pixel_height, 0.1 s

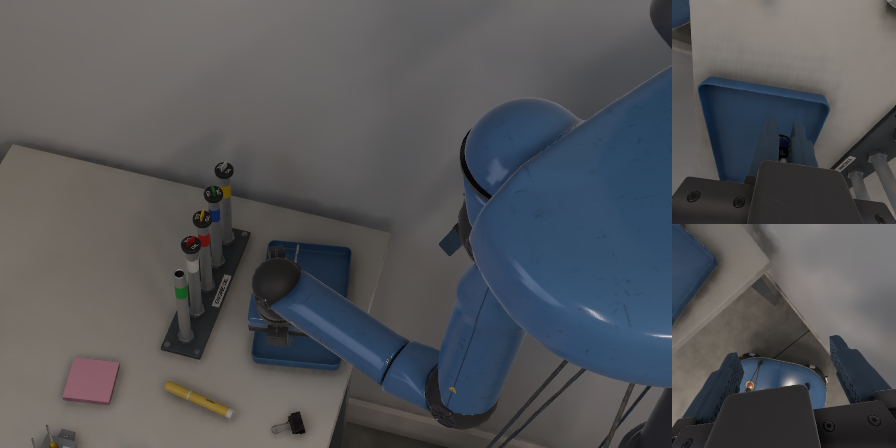R 291 1462 1179, -25 94 24, 69 0 72, 94. L -16 1545 1011, 3 97 23, -99 1 11, 15. Camera 1604, 4 78 63, 100 -5 0

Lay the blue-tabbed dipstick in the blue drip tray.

R467228143 L281337052500500500485
